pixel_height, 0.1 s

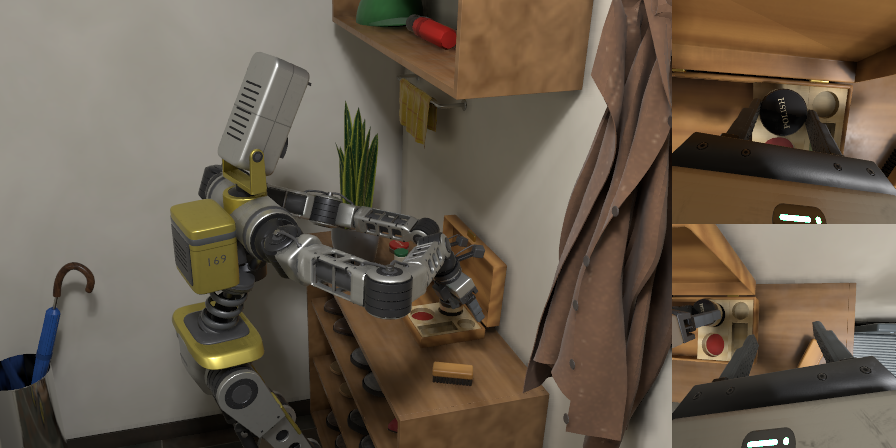R 298 893 1494, 44 86 24, 47 0 -88, 77. L 295 987 1706, 38 93 4, 10 0 -99, 62. Base. Camera 1054, 0 41 91, 100 1 0

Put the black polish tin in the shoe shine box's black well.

R466306161 L450297062500500500488 B500500500
